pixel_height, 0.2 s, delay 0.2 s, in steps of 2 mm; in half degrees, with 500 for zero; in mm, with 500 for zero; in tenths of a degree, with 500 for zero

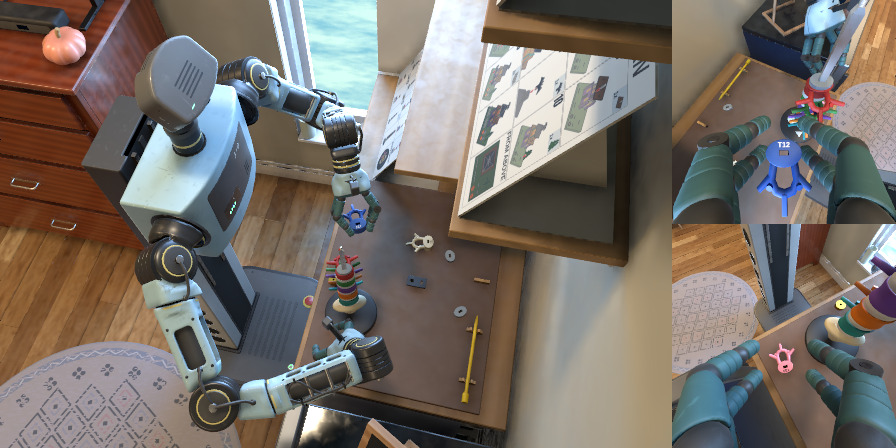R -115 1321 447, -42 81 41, 69 0 72, 49, tips 19 -33 131, 19 32 131, -19 32 131, -19 -33 131. L -45 1198 682, 13 77 -62, -98 0 -21, 27, tips 19 22 131, 19 -22 131, -19 -25 132, -19 25 132. Base. Camera 2257, -7 87 50, 100 8 0

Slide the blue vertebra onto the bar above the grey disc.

R331343468500500500501i500500500m500500500r500500499 L339218581495506498500t500500500i500500500m500518494r500482494 B500500500
